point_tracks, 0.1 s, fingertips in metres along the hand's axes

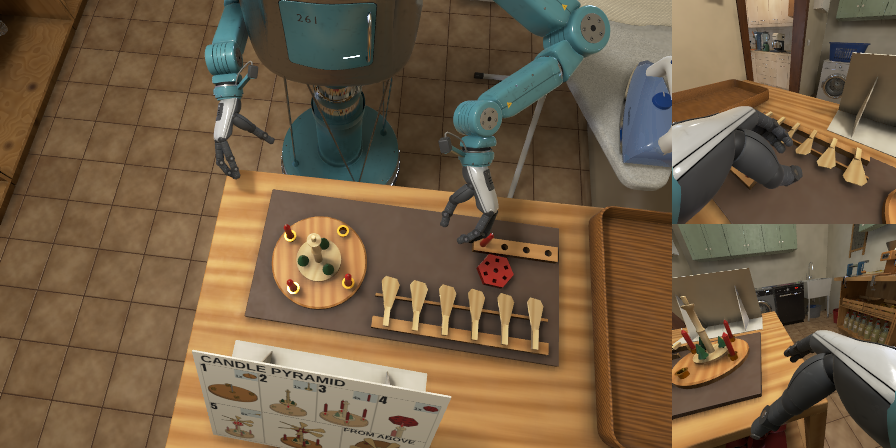R -193 -156 1066, 58 68 44, -64 72 -28, 96, tips 15 -12 123, 21 106 124, 4 106 125. L 242 11 935, -46 70 54, -70 -66 27, 31, tips 15 -24 124, 24 -70 125, 6 -70 125. Base. Camera 1034, -3 -33 -94
0: (215.5, 114.7, 1.013)
1: (268.5, 138.8, 1.082)
2: (234.1, 172.8, 1.050)
3 thumb: (0.015, -0.012, 0.123)
4 index: (0.021, 0.106, 0.124)
5 middle: (0.004, 0.106, 0.125)
10: (492.2, 184.0, 0.870)
11: (444.6, 219.9, 0.942)
12: (464.0, 236.7, 0.928)
13 thumb: (0.015, -0.024, 0.124)
14 index: (0.024, -0.070, 0.125)
15 middle: (0.006, -0.070, 0.125)
base: (0.000, 0.000, 0.000)

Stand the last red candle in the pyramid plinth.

0: (215.5, 114.7, 1.013)
1: (268.5, 138.8, 1.082)
2: (234.0, 172.8, 1.050)
10: (522.0, 173.5, 0.874)
11: (471.9, 210.2, 0.944)
12: (491.7, 226.8, 0.931)
14 index: (0.024, -0.069, 0.125)
